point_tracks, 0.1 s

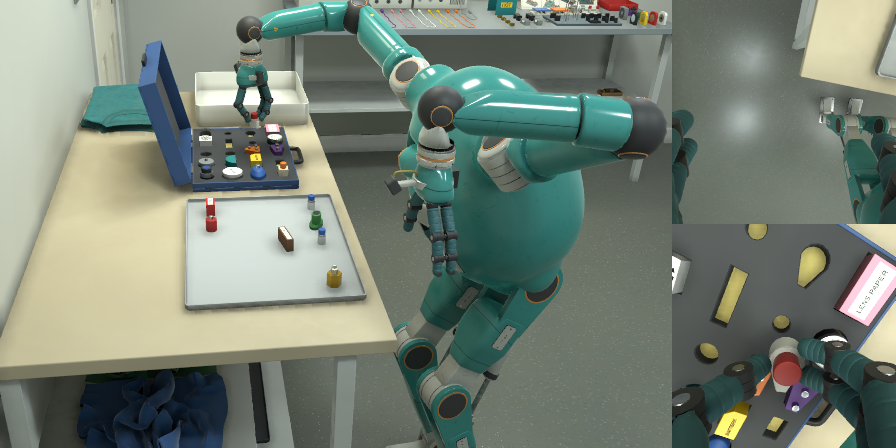R -225 -296 2099, -1 88 47, 77 -29 57, 19, tips 0 -18 145, 12 18 147, -12 18 146. L 149 33 1273, -5 89 46, -30 -45 84, 126, tips 0 75 145, 12 -74 147, -12 -74 147. Base. Camera 827, 4 -88 -46
0: (250.8, 72.1, 2.042)
1: (246.7, 116.3, 2.088)
2: (258.5, 113.3, 2.110)
3: (0.000, -0.018, 0.145)
4: (0.012, 0.018, 0.147)
5: (-0.012, 0.018, 0.146)
10: (432.3, 177.1, 1.217)
11: (407.8, 223.2, 1.334)
12: (443.3, 265.2, 1.212)
13: (0.000, 0.075, 0.145)
14: (0.012, -0.074, 0.147)
15: (-0.012, -0.074, 0.147)
base: (0.000, 0.000, 0.000)

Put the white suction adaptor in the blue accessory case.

0: (248.2, 70.9, 2.093)
1: (245.8, 113.1, 2.146)
2: (253.9, 111.9, 2.155)
3: (0.000, -0.010, 0.142)
4: (0.012, 0.012, 0.145)
5: (-0.012, 0.012, 0.144)
10: (432.0, 177.2, 1.217)
11: (407.7, 223.3, 1.334)
12: (443.1, 265.3, 1.212)
